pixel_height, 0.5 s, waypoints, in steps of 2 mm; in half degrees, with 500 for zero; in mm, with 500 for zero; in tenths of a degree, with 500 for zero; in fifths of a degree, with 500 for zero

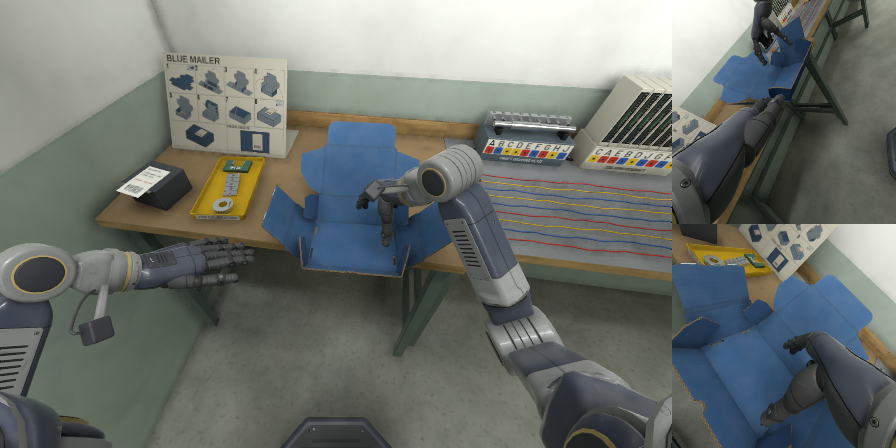R 84 448 409, -13 99 -5, -35 0 94, 96, tips 15 -12 123, 24 106 124, 6 106 126, -10 40 66, -21 39 60. L -244 474 253, 11 99 9, -78 14 -60, 28, tips 56 -104 75, 27 -143 97, 5 -150 106, -17 -143 100, -39 -123 85. Base. Head 0 48. Camera 1405, 0 74 67, 100 0 0

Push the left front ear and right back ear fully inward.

R379210502500523497500t500500500i500500500m500500500r500499501l500500500 L219291478498491503499i500499499m500497496r500498497 B500500500 E500499
